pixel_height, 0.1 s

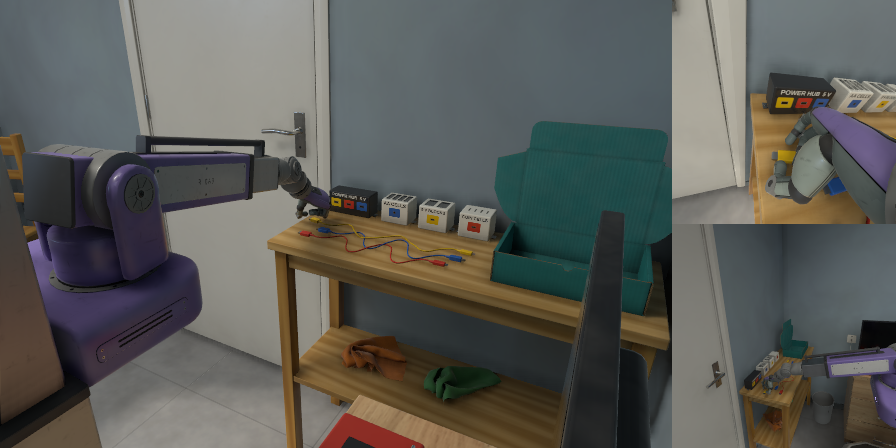R -75 515 1321, -18 92 36, 89 0 45, 12, tips 18 26 104, 17 69 105, 6 36 87, -8 32 78, -18 32 70. Base. Camera 531, 0 38 93, 100 1 0

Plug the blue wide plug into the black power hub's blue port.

R314214025501489501500t500499501i500500500m500500500r500499499l500501500 B500500500
